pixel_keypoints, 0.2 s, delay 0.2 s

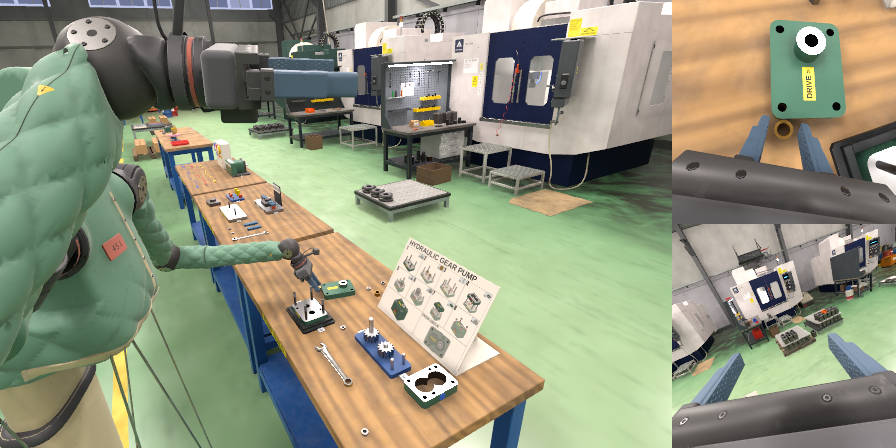R -4 -152 387, 98 -5 18, 18 47 -86, 110. L -79 264 1610, 54 78 32, 0 38 -92, 38. Base. Camera 881, -5 -92 -38

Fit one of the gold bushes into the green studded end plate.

R374274501486267500508292501 L465559500480592511481588489 B500500500
